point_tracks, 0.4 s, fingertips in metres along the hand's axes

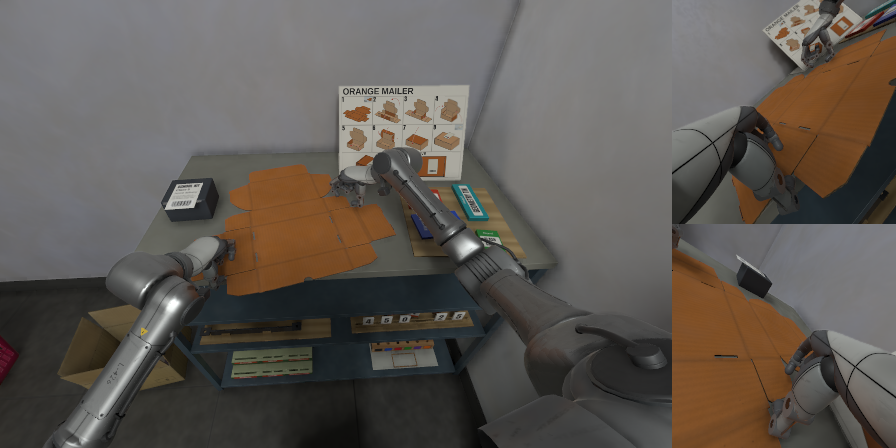R 28 -75 881, -23 62 75, -85 -50 16, 25, tips 15 22 123, 17 79 124, 7 47 80, -11 44 71. L -266 110 689, 6 52 85, -23 84 -50, 24, tips 15 -22 123, 17 -79 123, 7 -47 80, -11 -43 72. Base. Head -19 44. Camera 1408, 0 -72 -69
0: (354.5, 169.9, 0.791)
1: (350.0, 202.6, 0.878)
2: (337.8, 195.6, 0.885)
3 thumb: (0.015, 0.022, 0.123)
4 index: (0.017, 0.079, 0.124)
5 middle: (0.007, 0.047, 0.080)
6 ring: (-0.011, 0.044, 0.071)
10: (204.0, 245.8, 0.587)
11: (222.6, 276.4, 0.678)
12: (230.1, 259.8, 0.700)
13 thumb: (0.015, -0.022, 0.123)
14 index: (0.017, -0.079, 0.123)
15 middle: (0.007, -0.047, 0.080)
16 ring: (-0.011, -0.043, 0.072)
base: (0.000, 0.000, 0.000)
head: (-0.330, 0.759)

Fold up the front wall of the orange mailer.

0: (336.3, 167.2, 0.748)
1: (340.3, 204.1, 0.830)
2: (319.6, 195.9, 0.840)
3 thumb: (0.012, 0.006, 0.134)
4 index: (0.017, 0.095, 0.135)
6 ring: (-0.010, 0.044, 0.071)
10: (224.5, 256.8, 0.545)
11: (245.0, 282.2, 0.644)
12: (252.5, 264.1, 0.661)
13 thumb: (0.015, -0.023, 0.123)
16 ring: (-0.011, -0.043, 0.071)
head: (-0.328, 0.759)
